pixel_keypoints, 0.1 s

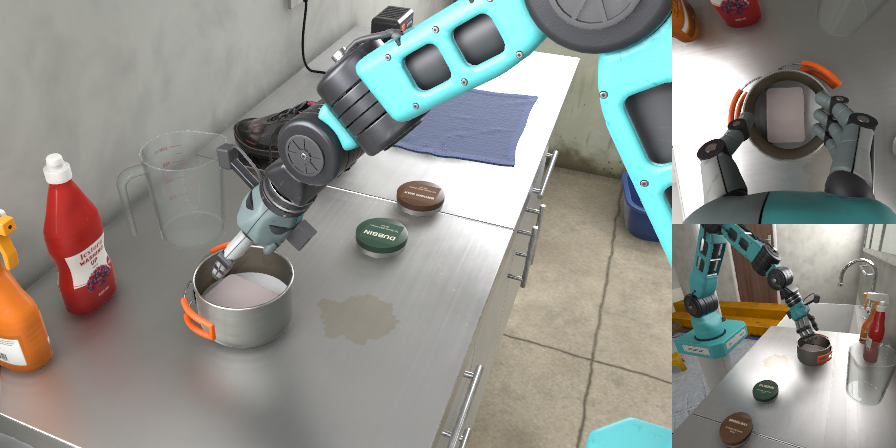R -117 35 827, -47 53 71, 51 -49 70, 63, tips 0 -39 121, 19 38 123, 0 38 123, -19 38 123. Camera 619, 0 -82 -58

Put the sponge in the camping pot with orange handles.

R469451465401566462448505475t500492500i500508500m500508500r500508500
